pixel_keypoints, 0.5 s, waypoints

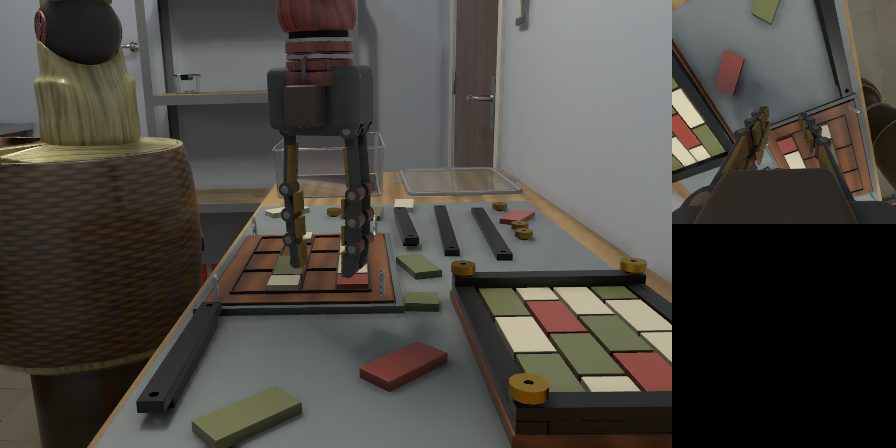R -10 25 623, 3 97 24, -93 -7 37, 48. Camera 268, -3 -97 -24

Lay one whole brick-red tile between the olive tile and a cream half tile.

R558401340590620322530593370
